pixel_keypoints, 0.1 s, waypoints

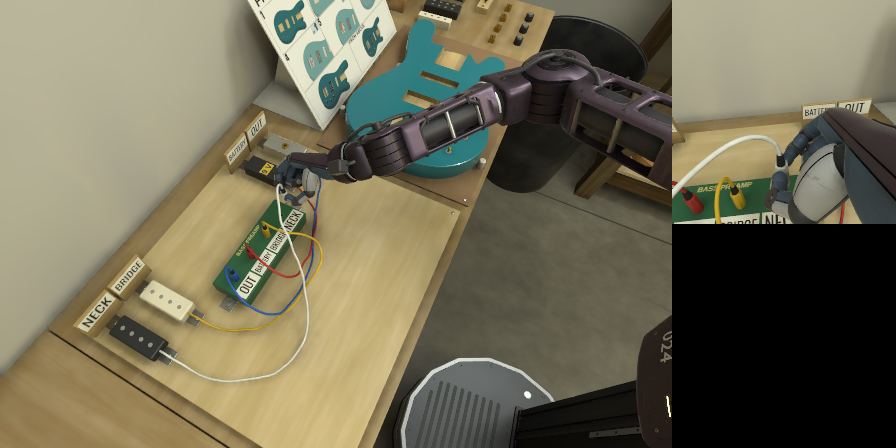R -91 -46 681, -56 73 39, -63 -68 38, 2, tips 15 29 90, 15 49 91, 5 38 53, -9 35 47, -18 35 43. Base. Camera 656, 1 -51 -86

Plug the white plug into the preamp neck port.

R479387536444472534439463531t501509495i501492495m500500501r501499501l501499501 B500500500
